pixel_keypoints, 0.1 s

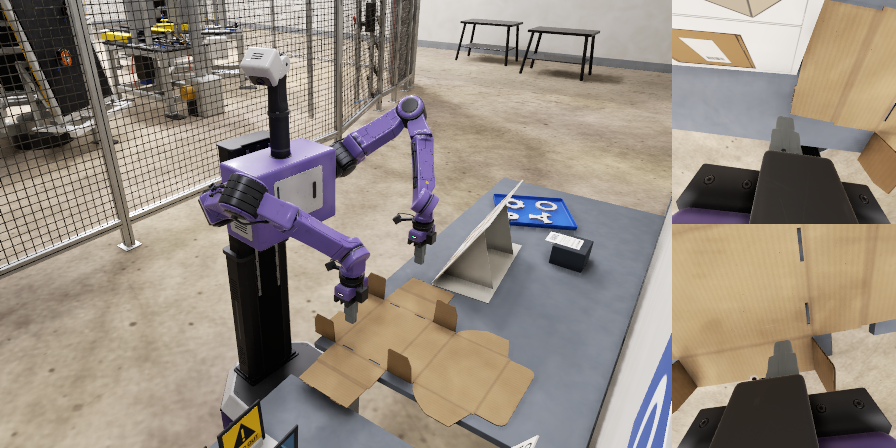R 42 263 1371, 0 88 47, -62 37 -69, 0. L 279 119 1634, 0 88 47, -62 37 -69, 0. Base. Camera 1733, 0 -88 -47

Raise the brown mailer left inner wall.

R514590508515639508511644508 L585509510580556511583553511 B500500500
